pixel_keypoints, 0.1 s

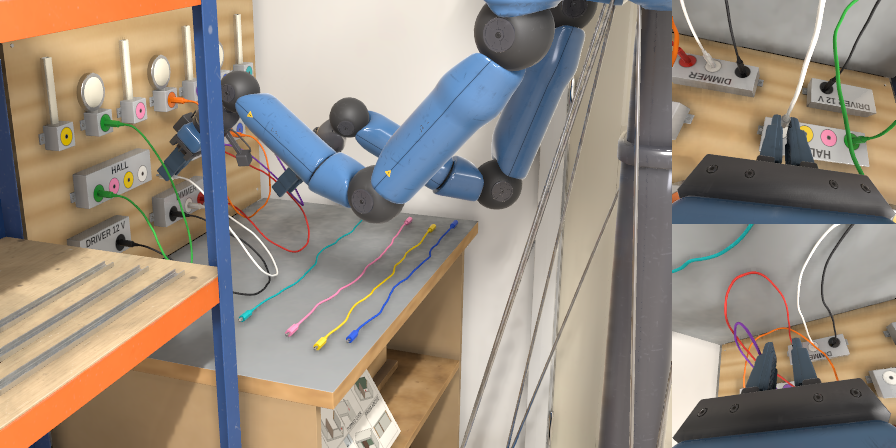R -104 -77 1912, -58 56 60, -55 28 -79, 24. L -315 -101 1780, -64 60 49, -38 30 -87, 11. Base. Camera 690, -2 -95 -32

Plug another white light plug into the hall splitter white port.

R482384502458433504444440505 L369358501329420503335417498 B500500500
